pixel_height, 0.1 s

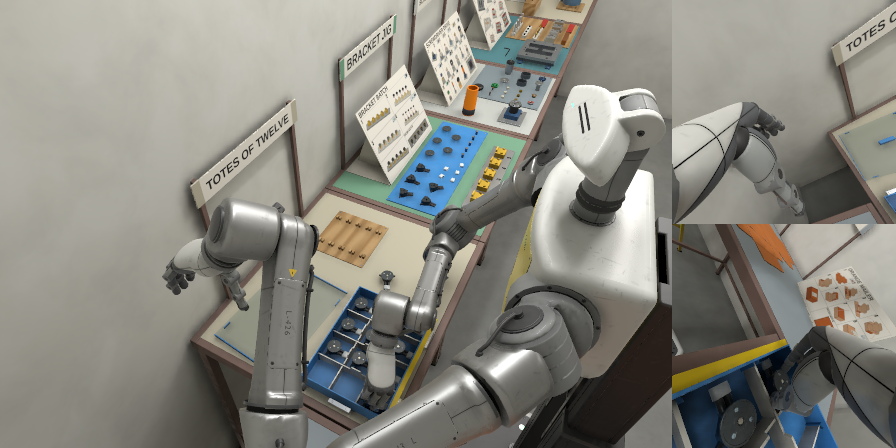R 57 1102 523, -28 96 -5, -1 -6 -100, 20, tips 14 25 134, 16 75 136, 7 47 73, -11 45 65. L -229 643 501, 0 100 0, 91 0 -41, 104, tips 9 10 133, 25 -112 135, 6 -113 135, -11 -113 131. Base. Camera 1133, -2 70 71, 100 3 0

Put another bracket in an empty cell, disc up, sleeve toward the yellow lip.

R372396030500500500501t500499500i500501500m500500501r500500500 L214288490500500500500 B500500500
